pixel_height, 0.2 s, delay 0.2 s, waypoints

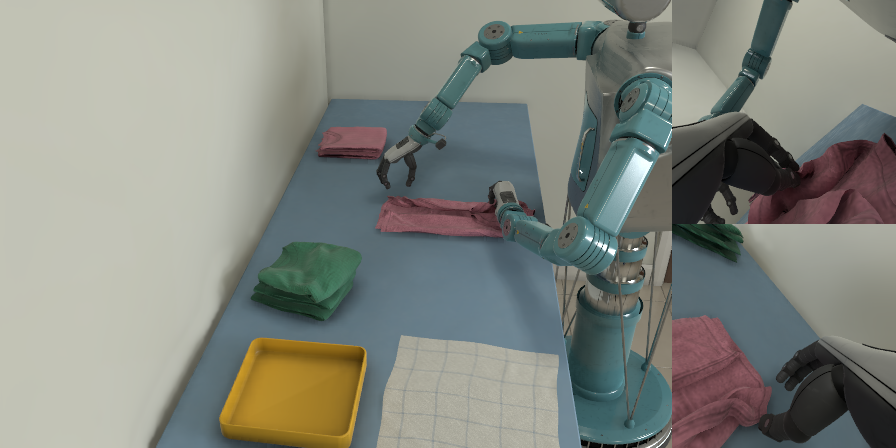R 138 904 1714, 0 100 0, -100 0 -4, 43, tips 15 18 124, 21 76 125, 4 76 125. L 396 913 1602, -8 65 76, 7 76 -65, 0, tips 15 -40 125, 22 -51 126, 3 -48 125. Base. Camera 966, -2 52 86, 100 4 0

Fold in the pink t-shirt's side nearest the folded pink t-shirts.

R399186047500525500499t500500500i499500500m500500499 L496201053499500500500t504463480i497524488m503510494 B501500500
